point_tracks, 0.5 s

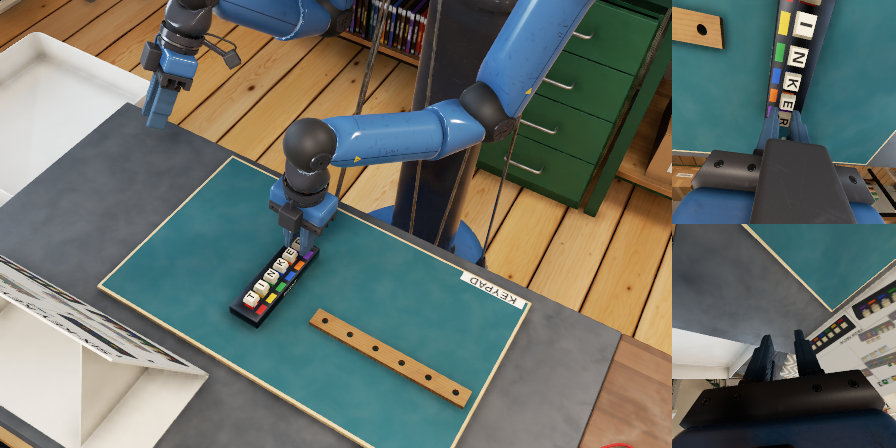R -295 -177 1245, -40 81 43, 38 57 -73, 30. L -59 29 1239, -10 63 77, -84 -47 27, 17. Base. Camera 1015, 6 -65 -76
0: (176.3, 47.2, 1.193)
1: (150.6, 107.0, 1.263)
2: (156.9, 121.5, 1.226)
10: (303.5, 192.3, 1.146)
11: (288.9, 235.5, 1.244)
12: (308.0, 246.5, 1.234)
base: (0.000, 0.000, 0.000)

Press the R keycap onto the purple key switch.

0: (176.6, 46.6, 1.192)
1: (150.9, 106.4, 1.263)
2: (157.2, 121.0, 1.226)
10: (303.9, 190.5, 1.143)
11: (293.2, 236.5, 1.239)
12: (303.6, 242.5, 1.233)
